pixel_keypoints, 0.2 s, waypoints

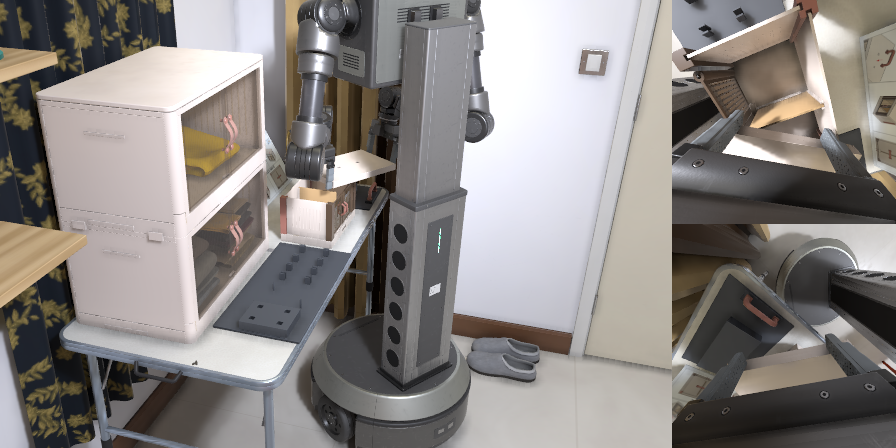R 155 -233 2352, -17 93 31, 63 35 -70, 110. L -59 -144 2176, -5 89 45, -63 -38 68, 107. Base. Camera 1006, 2 -90 -44

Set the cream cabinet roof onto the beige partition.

R549348498529391497554406497 L484378501472421500494440503 B501500513
